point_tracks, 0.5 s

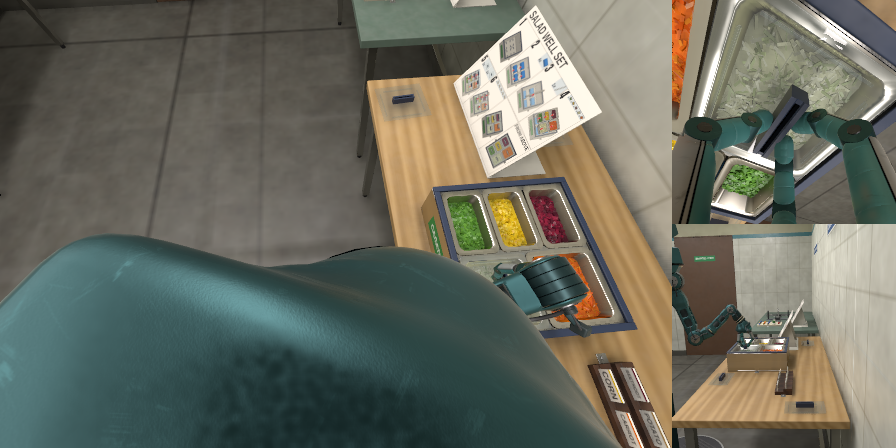R 373 145 638, -2 28 96, -100 6 -4, 17, tips 0 -20 151, 13 7 150, -13 7 150. Base. Camera 782, 0 -41 -91
0: (542.8, 284.4, 0.523)
1: (512.0, 288.2, 0.639)
2: (496.0, 289.4, 0.637)
3: (0.000, -0.020, 0.151)
4: (0.013, 0.007, 0.150)
5: (-0.013, 0.007, 0.150)
base: (0.000, 0.000, 0.000)

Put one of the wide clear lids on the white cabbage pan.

0: (540.3, 286.2, 0.524)
1: (508.3, 288.5, 0.640)
2: (498.7, 289.3, 0.640)
3: (0.000, -0.007, 0.145)
4: (0.011, -0.001, 0.148)
5: (-0.012, 0.000, 0.148)
